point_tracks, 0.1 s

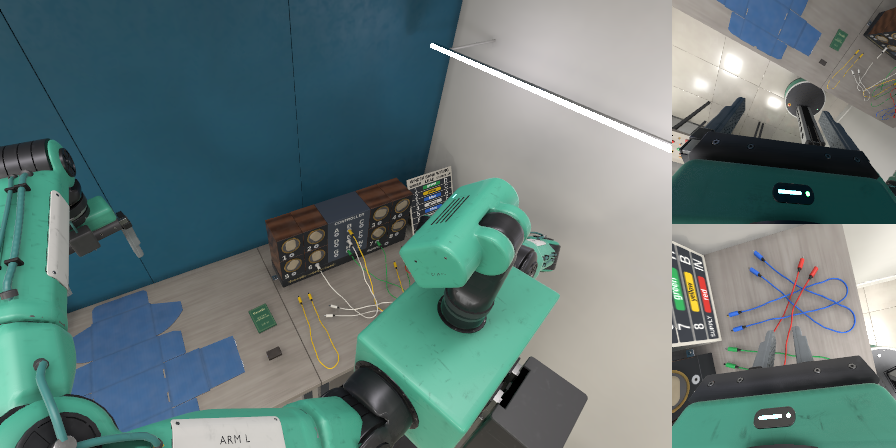R 430 112 1502, 46 48 75, 40 64 -65, 26. L -403 76 633, -1 71 70, 71 -49 50, 110. Base. Camera 1283, 1 -71 -70
0: (432.5, 237.2, 1.412)
1: (436.7, 246.5, 1.517)
2: (443.2, 254.3, 1.488)
10: (66.2, 216.5, 0.548)
11: (138.4, 247.3, 0.665)
12: (60.2, 288.6, 0.600)
base: (0.000, 0.000, 0.000)

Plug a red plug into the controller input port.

0: (443.1, 238.3, 1.434)
1: (449.6, 249.7, 1.530)
2: (453.9, 258.0, 1.497)
10: (66.1, 216.5, 0.549)
11: (138.3, 247.3, 0.666)
12: (60.1, 288.6, 0.600)
